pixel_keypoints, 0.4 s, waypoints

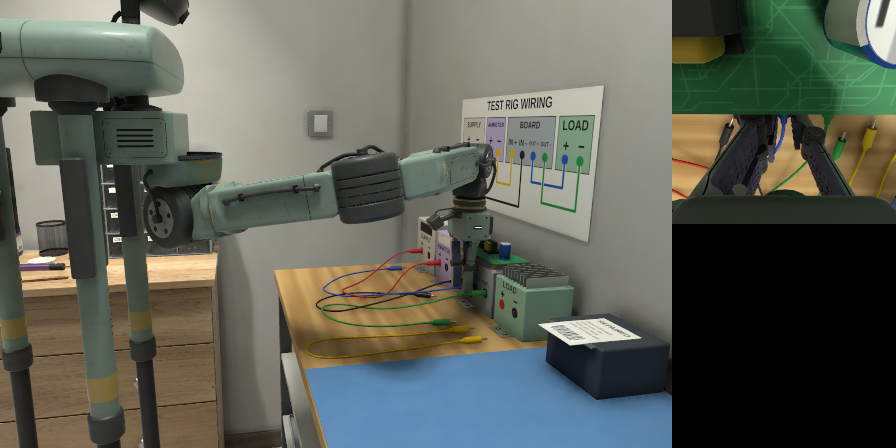R 263 117 1042, -1 98 19, 20 19 -96, 12. Base. Camera 1194, 0 -98 -19

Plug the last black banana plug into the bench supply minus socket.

R630498500622578506632588494 B500500500
